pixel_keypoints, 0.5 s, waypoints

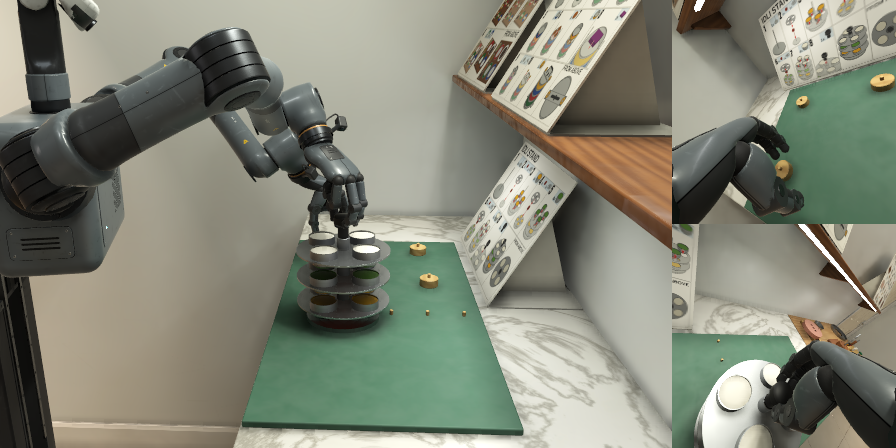R 14 -14 1178, 1 95 30, 60 24 -77, 27, tips 13 25 123, 25 68 124, 6 68 124, -14 43 56. L -18 3 1492, 0 95 30, -77 19 -60, 56, tips 17 -10 124, 27 -82 125, 6 -83 124, -13 -41 66. Base. Camera 561, 0 -95 -31

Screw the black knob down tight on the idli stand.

R506390501503483496512489504t510525492i499489497m500489496r500500500 L491426500478506498505496501t500501500i500500500m500500500r500500500 B500500500
